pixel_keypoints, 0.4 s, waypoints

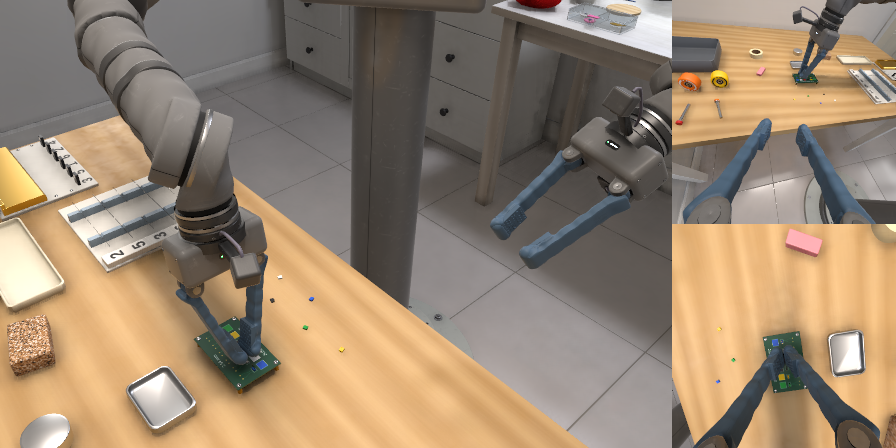R -109 143 699, 12 86 49, -77 39 -51, 1. L 210 17 686, -75 65 10, -38 -56 74, 40. Camera 568, -1 -80 -61

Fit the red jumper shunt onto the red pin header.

R385561506412682504400693508 L765417500
